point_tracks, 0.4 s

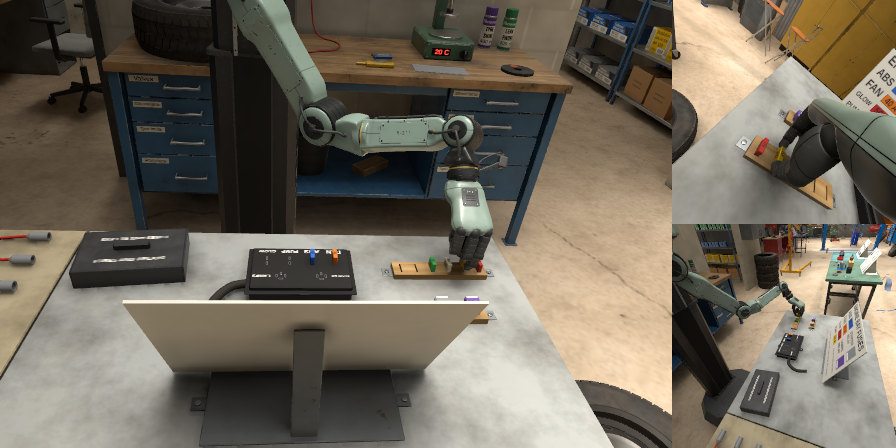R 276 72 1042, -7 83 56, 8 56 -82, 12, tips 20 33 148, 21 76 150, 8 53 84, -13 49 75. Camera 665, 7 -83 -56
0: (477.3, 209.2, 0.975)
1: (461.9, 252.0, 1.055)
2: (466.3, 261.1, 1.029)
3: (0.020, 0.033, 0.148)
4: (0.021, 0.076, 0.150)
5: (0.008, 0.053, 0.084)
6: (-0.013, 0.049, 0.075)

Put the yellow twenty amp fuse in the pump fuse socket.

0: (475.4, 179.7, 0.936)
1: (460.4, 228.1, 1.010)
2: (463.2, 233.7, 0.994)
3: (0.022, 0.051, 0.143)
4: (0.023, 0.059, 0.145)
5: (0.008, 0.053, 0.079)
6: (-0.013, 0.050, 0.071)
